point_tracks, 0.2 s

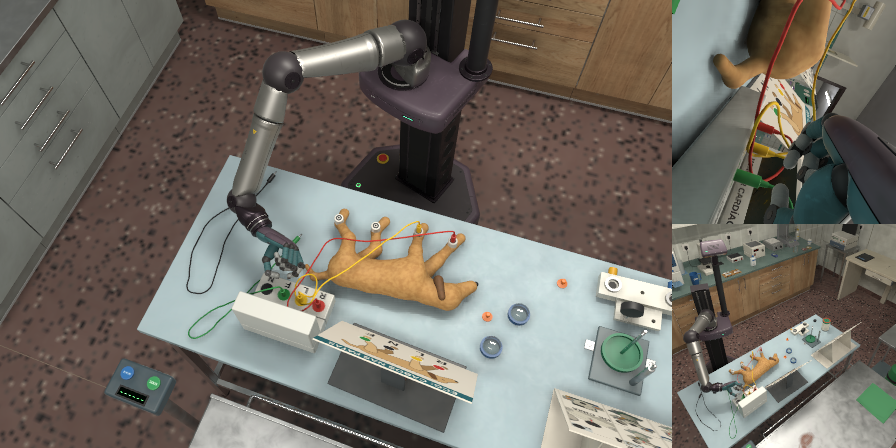R -133 141 1586, -2 98 -20, 98 -2 -19, 8, tips 18 30 107, 18 63 108, 6 43 73, -10 40 64, -21 39 59. Camera 1547, -7 -47 -88
0: (283.4, 232.1, 1.610)
1: (276.5, 279.1, 1.588)
2: (287.2, 279.0, 1.583)
3: (0.018, 0.030, 0.107)
4: (0.018, 0.063, 0.108)
5: (0.006, 0.043, 0.073)
6: (-0.010, 0.040, 0.064)
7: (-0.021, 0.039, 0.059)

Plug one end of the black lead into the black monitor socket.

0: (283.0, 230.0, 1.608)
1: (276.2, 277.0, 1.586)
2: (287.0, 276.9, 1.581)
6: (-0.010, 0.040, 0.066)
